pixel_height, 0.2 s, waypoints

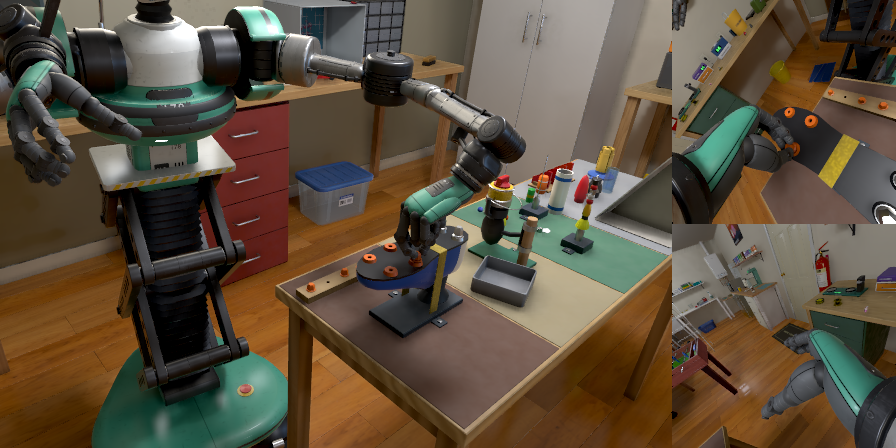R -254 205 557, 81 54 -25, -26 -6 -96, 96, tips 15 -12 123, 21 106 124, 4 106 125, -13 107 122, -28 104 102. L 162 440 763, -1 100 -1, 97 1 24, 4, tips 15 -38 124, 23 -56 125, 6 -57 124, -10 -41 61, -21 -41 55. Base. Camera 614, 2 46 89, 100 -5 0

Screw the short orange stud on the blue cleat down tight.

R099143409500500500500 L417248172501514500496t501496499i499502500m500503500r500500500l501500500 B500500500
